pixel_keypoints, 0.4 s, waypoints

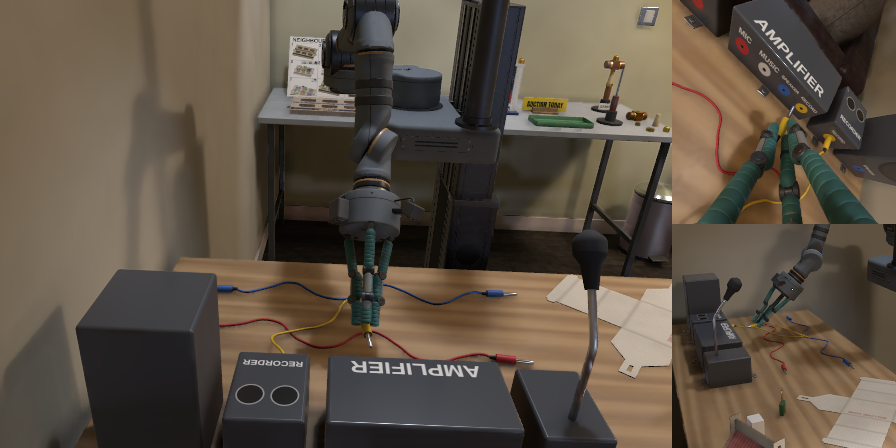R 47 145 858, -6 94 -32, 0 -33 -95, 16. Base. Camera 588, 5 -90 -43

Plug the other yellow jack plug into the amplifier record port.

R524566494515678485514676502 B500500500
